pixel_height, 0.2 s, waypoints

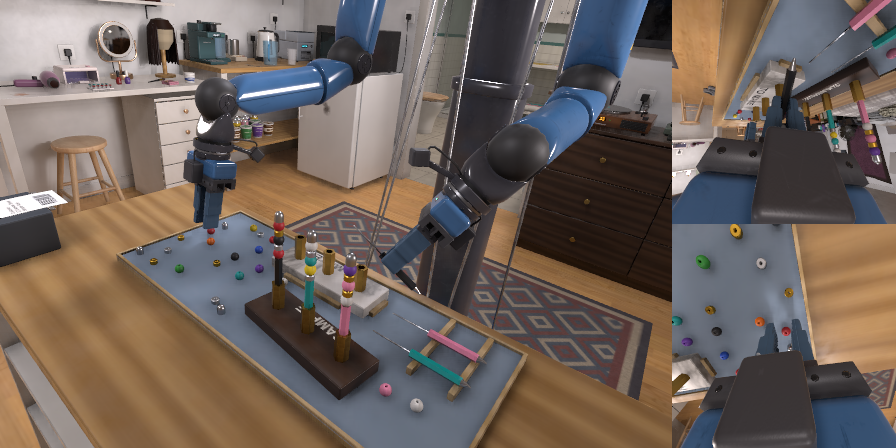R -224 360 702, -12 98 -13, -72 0 69, 23. L 110 314 518, -62 78 0, -26 -21 -94, 10. Base. Camera 404, 3 45 89, 100 -7 0

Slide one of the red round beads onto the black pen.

R205218044500500500500 L379246101503491517498 B500500500
